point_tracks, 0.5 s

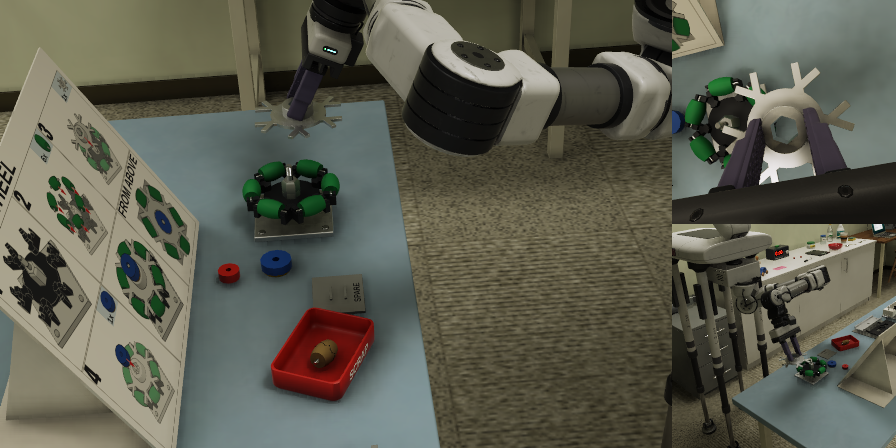R -50 -157 1438, -38 77 51, -4 -57 82, 35. Base. Camera 810, -6 -82 -57
0: (331.7, 20.0, 1.376)
1: (296.6, 111.0, 1.415)
2: (296.0, 90.6, 1.460)
base: (0.000, 0.000, 0.000)

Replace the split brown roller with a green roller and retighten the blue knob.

0: (322.9, 67.7, 1.330)
1: (286.8, 153.4, 1.383)
2: (286.7, 145.0, 1.399)
